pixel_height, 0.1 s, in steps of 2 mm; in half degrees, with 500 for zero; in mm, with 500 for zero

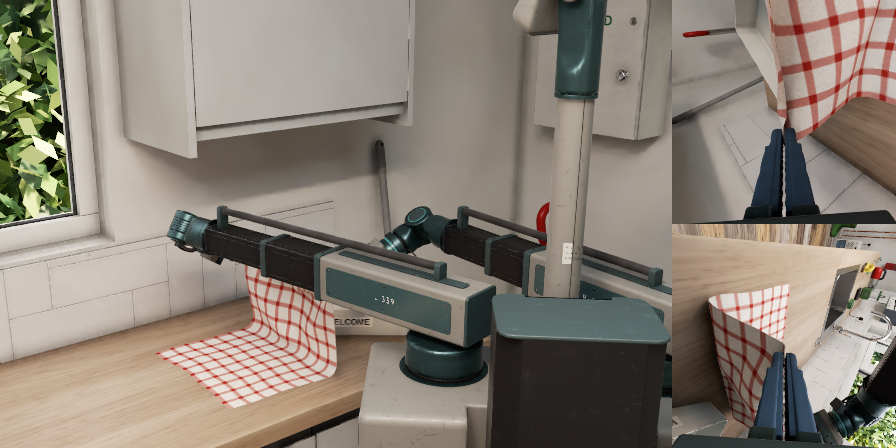R 1 647 1686, -79 55 -27, -45 -82 -34, 2. L -219 645 1905, 48 54 69, -44 83 -34, 2. Camera 1742, 0 28 96, 100 0 0

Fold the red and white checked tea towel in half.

R319298545502499498498 L228264545498500504498
